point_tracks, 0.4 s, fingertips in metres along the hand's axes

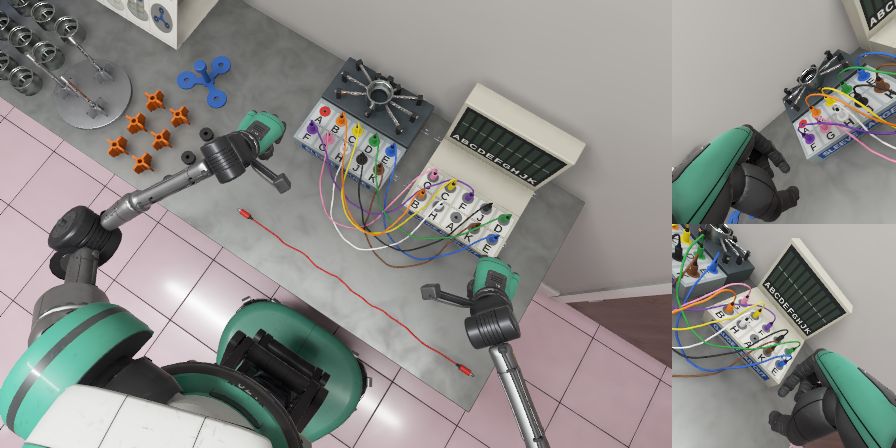R 275 116 874, 6 30 95, 42 -87 25, 9, tips 15 29 124, 15 63 126, 6 44 74, -10 40 66, -22 39 59. L -133 -165 938, -6 12 99, -50 86 -13, 9, tips 15 -30 124, 15 -64 126, 6 -43 74, -10 -40 66, -22 -39 60. Base. Camera 1877, 0 -22 -98
0: (490.6, 269.7, 0.760)
1: (471.5, 288.6, 0.871)
2: (476.6, 275.1, 0.878)
3 thumb: (0.015, 0.029, 0.124)
4 index: (0.015, 0.063, 0.126)
5 middle: (0.006, 0.044, 0.074)
6 ring: (-0.010, 0.040, 0.066)
7 little: (-0.022, 0.039, 0.059)
10: (266.8, 126.2, 0.819)
11: (268.7, 151.0, 0.936)
12: (275.6, 139.8, 0.940)
13 thumb: (0.015, -0.030, 0.124)
14 index: (0.015, -0.064, 0.126)
15 middle: (0.006, -0.043, 0.074)
16 ring: (-0.010, -0.040, 0.066)
17 little: (-0.022, -0.039, 0.060)
base: (0.000, 0.000, 0.000)

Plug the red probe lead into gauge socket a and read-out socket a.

0: (473.8, 311.6, 0.781)
1: (473.7, 333.7, 0.879)
2: (479.5, 320.4, 0.887)
3 thumb: (0.015, 0.029, 0.125)
5 middle: (0.006, 0.044, 0.075)
7 little: (-0.021, 0.039, 0.060)
10: (261.0, 173.0, 0.840)
11: (248.6, 182.7, 0.952)
12: (256.0, 171.7, 0.956)
13 thumb: (0.016, -0.029, 0.124)
14 index: (0.015, -0.063, 0.126)
17 little: (-0.021, -0.039, 0.059)
